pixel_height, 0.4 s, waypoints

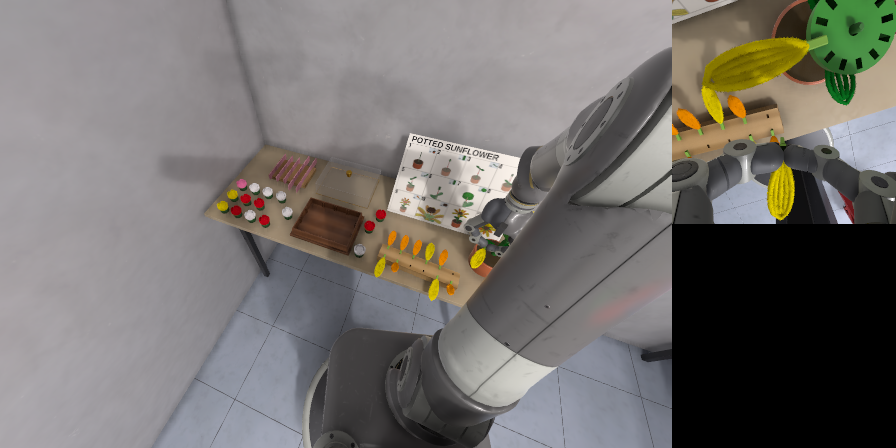R 419 619 369, 4 100 -4, 74 -6 -67, 0, tips 0 -13 158, 30 111 168, 0 9 160, -30 111 167. Base. Camera 811, 0 81 59, 100 0 0

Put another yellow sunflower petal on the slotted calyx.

R514230228499516500500t500503499i500500500m500496498r500500500 B500500500
